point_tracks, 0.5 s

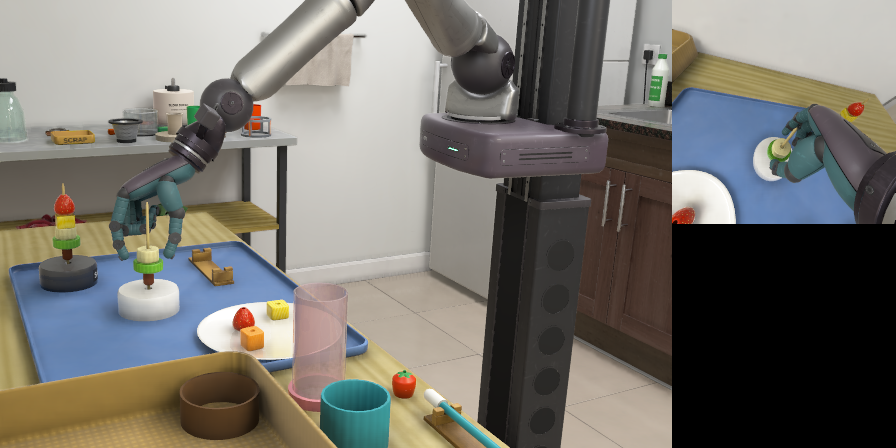R -261 36 1073, 3 100 -7, -99 2 -16, 28, tips 15 17 124, 15 78 126, 6 43 73, -9 40 65, -22 39 59. Camera 420, 3 -96 -27
0: (144.8, 162.6, 1.082)
1: (163.5, 248.4, 1.077)
2: (127.8, 249.2, 1.069)
3: (0.015, 0.017, 0.124)
4: (0.015, 0.078, 0.126)
5: (0.006, 0.043, 0.073)
6: (-0.009, 0.040, 0.065)
7: (-0.022, 0.039, 0.059)

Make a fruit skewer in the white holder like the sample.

0: (147.9, 105.5, 1.081)
1: (166.3, 190.9, 1.077)
2: (133.0, 191.4, 1.069)
3: (0.015, 0.019, 0.124)
4: (0.014, 0.075, 0.125)
5: (0.006, 0.044, 0.075)
6: (-0.010, 0.040, 0.066)
7: (-0.021, 0.039, 0.059)
